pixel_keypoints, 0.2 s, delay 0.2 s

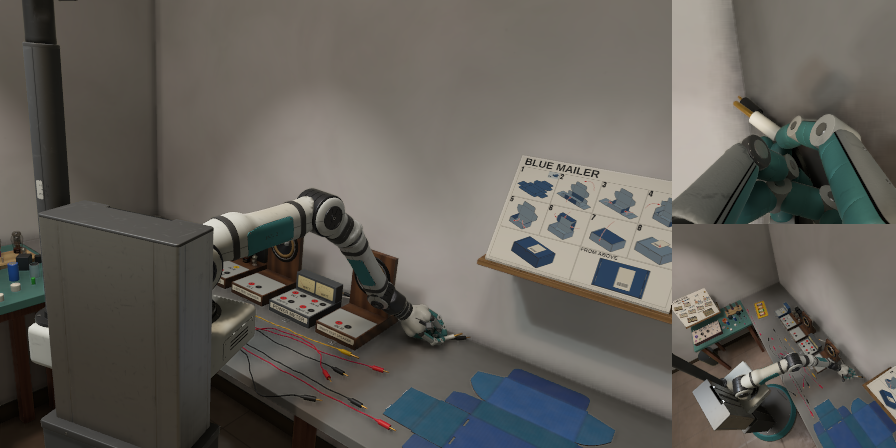R 324 352 1569, 76 58 30, -59 42 68, 16, tips 0 20 114, 6 -5 142, -15 -16 88, -5 3 141, -16 -5 147. Base. Camera 787, 9 -95 -30

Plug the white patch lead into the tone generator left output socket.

R577638498609665496599670500t500508486i490508491m505500511r510492490l500500500
